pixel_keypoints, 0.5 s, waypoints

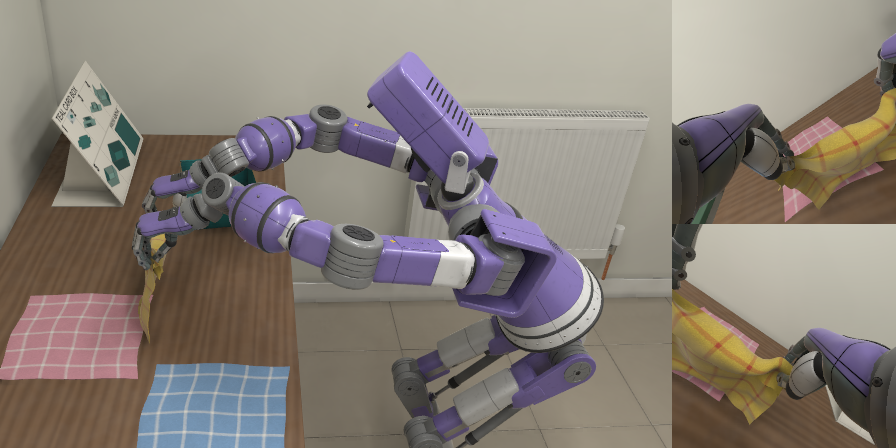R -399 -5 1617, -35 81 48, -93 -25 -26, 0, tips 18 49 119, 21 63 125, 4 58 125, -12 56 122. L -378 67 1436, -35 81 48, 93 24 27, 0, tips 16 -34 124, 21 -48 125, 5 -46 125, -13 -47 122. Base. Camera 1051, 6 -84 -54

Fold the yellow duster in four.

R357456519351523519342519520t500516492i499482493m501492496 L353508522346580522337576523t503468485i498519491m500509495r500499500 B500500500
